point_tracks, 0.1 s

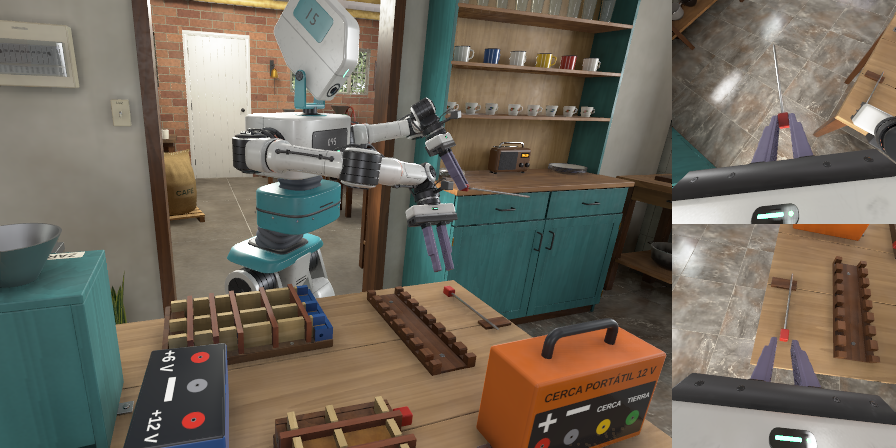R 281 111 1069, 16 95 -26, -94 7 -33, 26. L 388 -120 1250, 47 88 -1, -49 25 -83, 19. Base. Camera 486, 4 -95 -31
0: (432.0, 221.7, 1.100)
1: (449.6, 264.3, 1.076)
2: (434.6, 266.0, 1.061)
10: (443.2, 149.3, 1.251)
11: (460.0, 184.9, 1.234)
12: (463.0, 182.7, 1.266)
base: (0.000, 0.000, 0.000)

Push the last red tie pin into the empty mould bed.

0: (432.6, 224.4, 1.097)
1: (450.3, 267.2, 1.073)
2: (435.3, 269.0, 1.058)
10: (443.1, 149.2, 1.251)
11: (460.7, 184.2, 1.242)
12: (462.2, 183.1, 1.259)
